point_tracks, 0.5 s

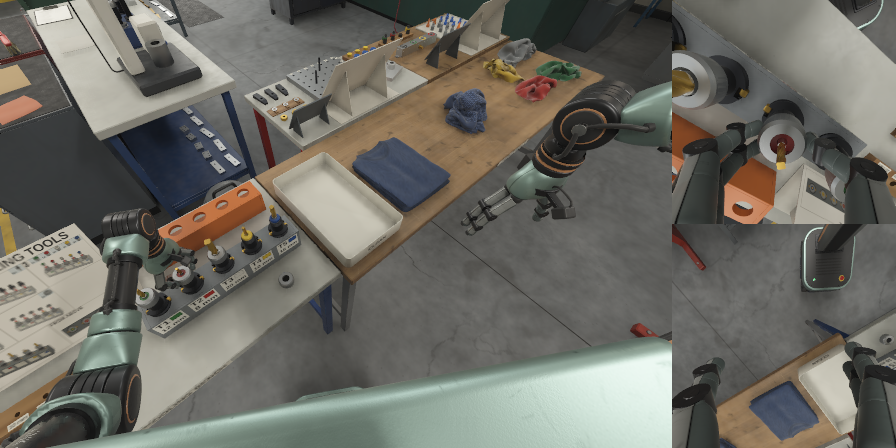R 337 -8 560, 0 57 82, -99 13 -9, 126, tips 0 -75 146, 12 74 147, -12 74 147. L -423 139 768, 0 57 82, -30 79 -54, 40, tips 0 28 145, 12 -29 146, -12 -29 146. Base. Camera 875, 0 -57 -82
0: (539.7, 176.6, 0.461)
1: (537.4, 214.5, 0.567)
2: (469.2, 223.8, 0.553)
3: (0.000, -0.075, 0.146)
4: (0.012, 0.074, 0.147)
5: (-0.012, 0.074, 0.147)
10: (158.1, 252.9, 0.670)
11: (174.1, 283.8, 0.752)
12: (187.2, 264.3, 0.785)
13: (0.000, 0.028, 0.145)
14: (0.012, -0.029, 0.146)
15: (-0.012, -0.029, 0.146)
base: (0.000, 0.000, 0.000)

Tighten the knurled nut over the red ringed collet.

0: (540.1, 176.7, 0.461)
1: (537.7, 214.7, 0.566)
2: (469.4, 224.0, 0.553)
10: (158.2, 252.4, 0.670)
11: (172.4, 274.6, 0.767)
12: (189.6, 272.4, 0.771)
13: (0.000, -0.001, 0.133)
14: (0.012, -0.004, 0.139)
15: (-0.012, -0.004, 0.138)
